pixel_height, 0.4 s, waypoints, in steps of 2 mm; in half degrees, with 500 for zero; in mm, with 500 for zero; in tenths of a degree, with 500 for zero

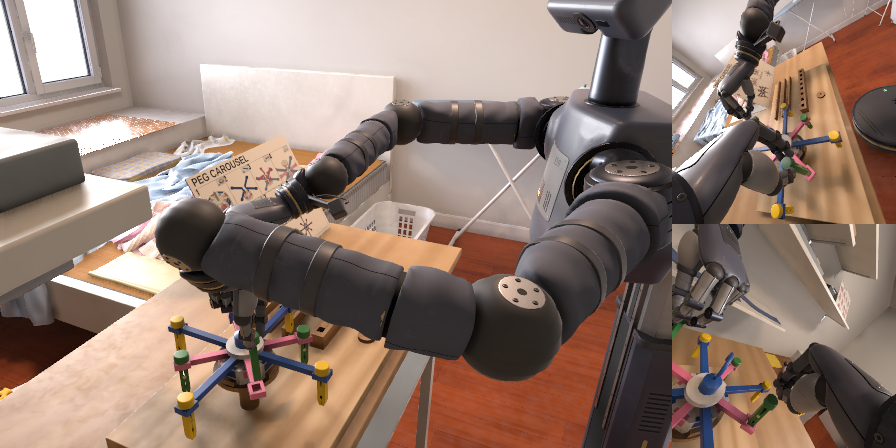R -175 417 745, -42 88 -21, -79 -47 -39, 0, tips 13 43 122, 22 50 126, 4 51 126, -12 51 122, -28 53 109. L -114 417 570, 6 100 -1, -3 -1 -100, 14, tips 15 -32 124, 24 -59 126, 7 -62 125, -10 -42 56, -22 -41 51. Base. Camera 1486, 0 41 91, 100 0 0

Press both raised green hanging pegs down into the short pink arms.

R229267534500500500500t501499500i499498499m500499499l500500500 L251336531499500500487t501488497i499506498m500506498r500501500l500500500 B500500500
